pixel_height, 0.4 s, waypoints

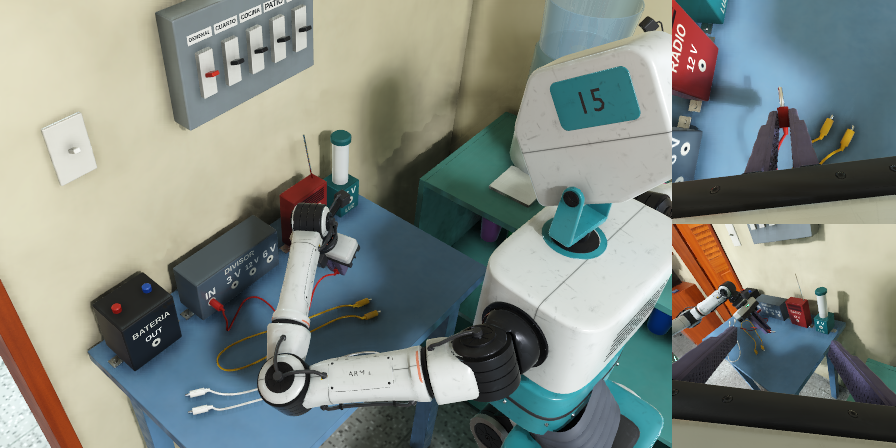R 463 717 1156, -92 39 -8, 9 39 92, 128. L 17 1036 992, 20 89 41, 89 0 -45, 14. Base. Camera 1111, 1 68 74, 100 -1 0

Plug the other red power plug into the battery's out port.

R559100394500500500500 L290284080499445501486 B500500500
